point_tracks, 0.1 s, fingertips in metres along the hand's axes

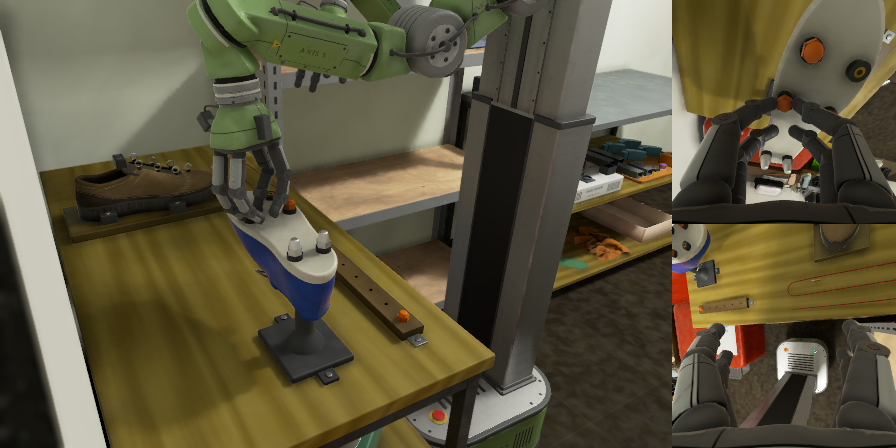R -35 -307 1158, -19 98 0, -45 -9 89, 126, tips 18 -74 147, 18 74 147, -18 74 147, -18 -74 147. L -111 -21 771, 11 93 36, 65 -34 68, 14, tips 19 15 147, 18 -15 148, -18 -14 147, -18 14 147. Base. Camera 538, 2 -88 -47
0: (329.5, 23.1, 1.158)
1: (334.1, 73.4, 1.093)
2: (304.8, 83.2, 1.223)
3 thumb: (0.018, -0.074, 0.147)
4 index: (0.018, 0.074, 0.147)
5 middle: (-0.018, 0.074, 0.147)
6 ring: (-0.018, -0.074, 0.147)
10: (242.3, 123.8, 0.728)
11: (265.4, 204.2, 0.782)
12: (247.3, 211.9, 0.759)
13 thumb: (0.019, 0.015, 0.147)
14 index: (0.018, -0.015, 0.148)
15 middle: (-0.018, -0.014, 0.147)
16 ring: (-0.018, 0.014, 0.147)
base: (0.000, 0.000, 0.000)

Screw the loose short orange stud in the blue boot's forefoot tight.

10: (243.0, 124.1, 0.729)
11: (260.0, 207.9, 0.773)
12: (247.0, 211.0, 0.763)
13 thumb: (0.019, 0.002, 0.141)
14 index: (0.018, 0.005, 0.138)
15 middle: (-0.018, 0.003, 0.138)
16 ring: (-0.018, -0.004, 0.138)
